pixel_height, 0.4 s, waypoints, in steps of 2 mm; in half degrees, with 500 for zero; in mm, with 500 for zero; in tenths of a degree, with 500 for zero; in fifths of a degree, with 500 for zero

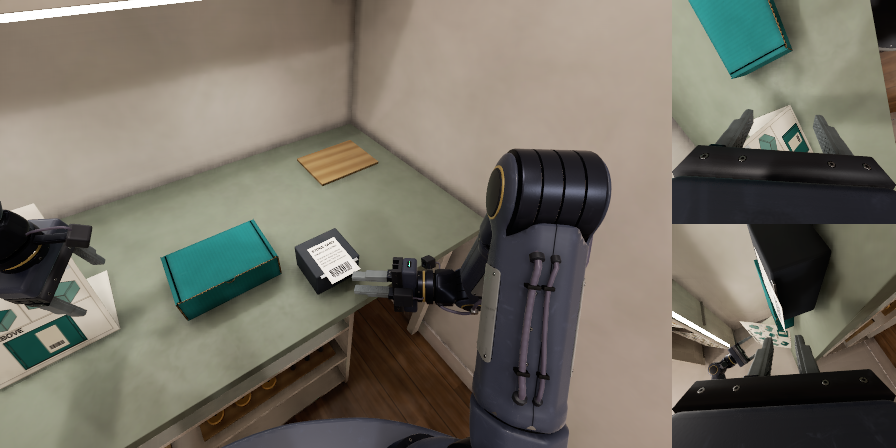R 50 558 361, -96 21 19, 16 96 -25, 28. L -421 438 281, -1 98 21, 6 21 -98, 80. Base. Head -4 46. Camera 1505, 0 72 69, 100 0 0

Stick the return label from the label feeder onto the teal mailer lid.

R349273470500500500492 L085283534
